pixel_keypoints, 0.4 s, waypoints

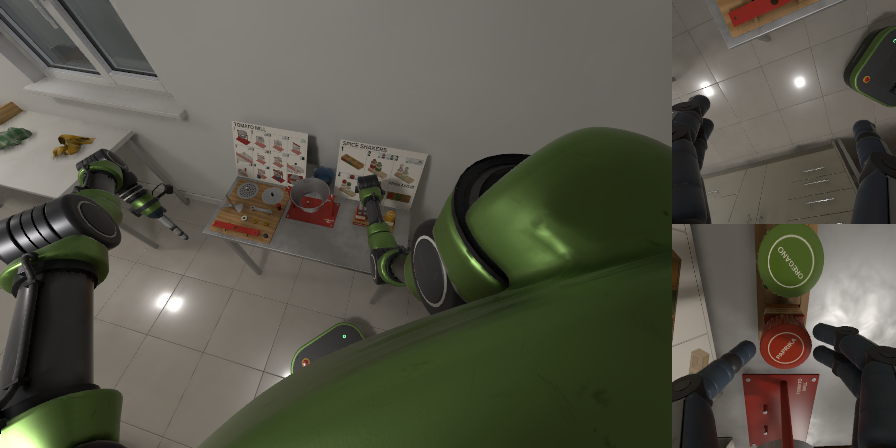R 129 -82 1074, 0 55 83, -11 83 -55, 52, tips 0 -35 145, 12 34 146, -12 35 147. L -563 -1 767, -2 48 88, 77 56 -29, 126, tips 0 75 145, 12 -74 147, -12 -74 147. Base. Camera 1802, 0 -51 -86

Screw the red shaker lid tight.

R528449503526466499525481506t500504500i500496500m500496500 L311469501 B500500500
